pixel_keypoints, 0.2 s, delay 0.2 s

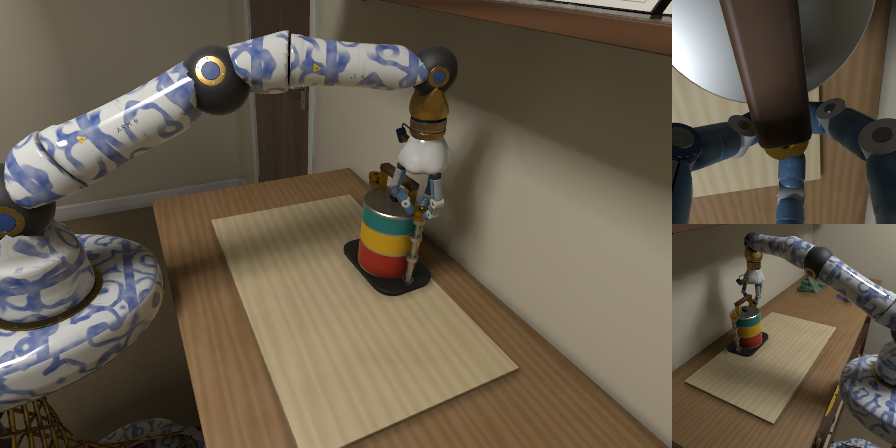R 159 -29 769, 4 82 56, 98 7 -18, 20, tips 0 -17 146, 18 4 146, -13 14 146. Base. Camera 589, 5 -84 -54

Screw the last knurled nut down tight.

R588386500577474499590476498t501523488i465496480m521474481 B500500500
